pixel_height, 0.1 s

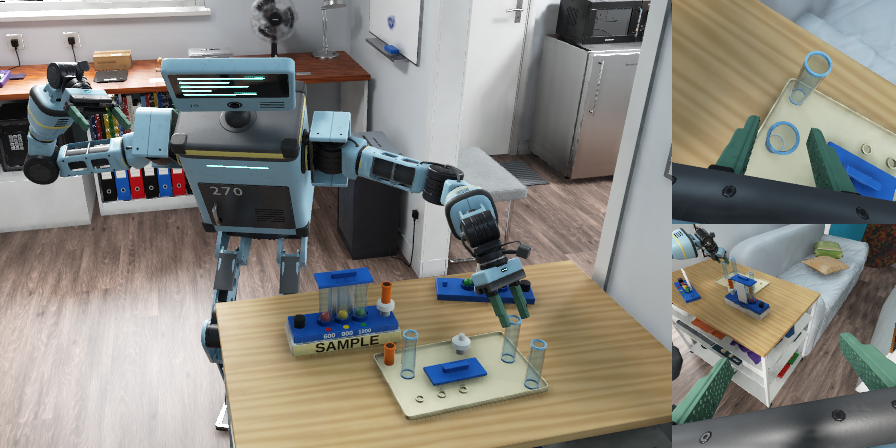R -569 552 1614, 64 42 -64, -59 -25 -76, 110. L 401 856 1229, 35 79 -50, -82 1 -57, 50. Base. Camera 975, 0 46 89, 100 -1 0

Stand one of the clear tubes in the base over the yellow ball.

R105124423 L513323102499500500500
